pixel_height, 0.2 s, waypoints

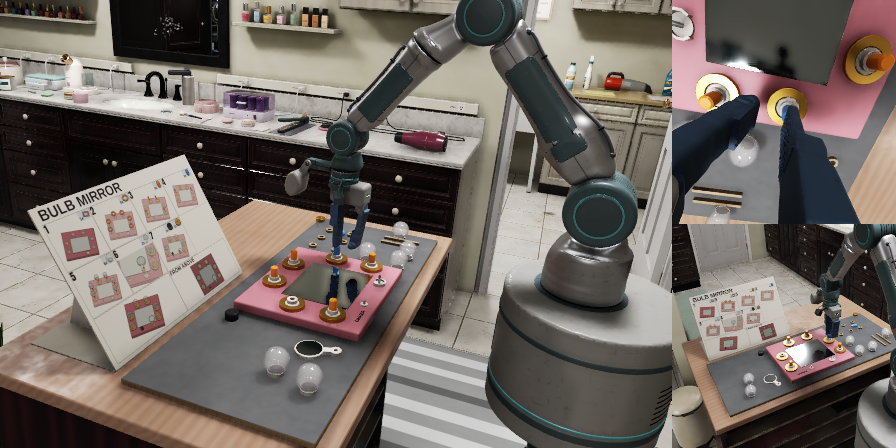R 40 524 1221, -1 100 -1, -89 -1 45, 27. Base. Camera 609, 2 37 93, 100 -6 0

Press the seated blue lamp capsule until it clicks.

R339233093494503506500 B500500500
